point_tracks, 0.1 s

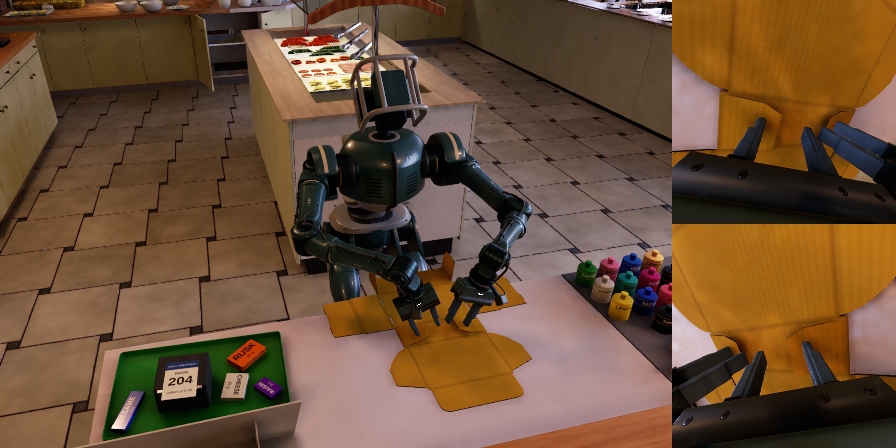R 245 277 1506, 37 76 53, -90 44 0, 50. L 336 263 1524, -35 85 39, -90 -20 -39, 50. Base. Camera 1790, -2 -87 -50
0: (412.4, 294.4, 1.442)
1: (437.1, 319.4, 1.506)
2: (413.8, 330.8, 1.506)
10: (477.2, 283.5, 1.478)
11: (446.8, 317.2, 1.511)
12: (467.7, 320.6, 1.538)
base: (0.000, 0.000, 0.000)

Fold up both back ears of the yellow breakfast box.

0: (410.2, 290.2, 1.433)
1: (434.6, 316.0, 1.497)
2: (410.9, 327.2, 1.497)
10: (480.2, 278.2, 1.471)
11: (450.2, 312.5, 1.505)
12: (471.3, 315.6, 1.532)
